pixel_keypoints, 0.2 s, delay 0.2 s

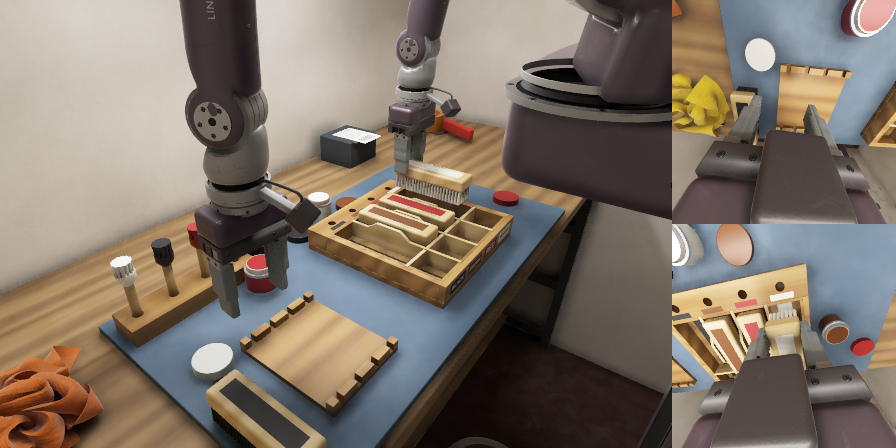R 149 -124 902, 1 86 50, 64 -39 66, 45. L -101 82 546, 2 86 50, 71 -37 60, 62. Base. Camera 1276, -2 -87 -50

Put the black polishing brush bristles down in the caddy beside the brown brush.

R576321499565414503579402495 L370555367416657392356723372 B500500500
